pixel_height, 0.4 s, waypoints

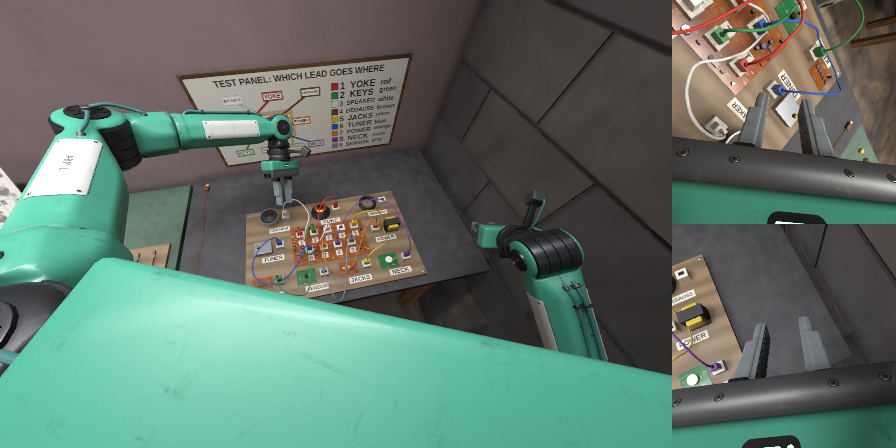R 386 500 305, 14 71 69, 99 -10 -10, 30. L -163 559 440, 4 76 -65, -54 -53 -65, 30. Base. Camera 738, 0 85 53, 100 0 0

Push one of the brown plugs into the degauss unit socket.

R483226238 L271198212492460540500 B500500500
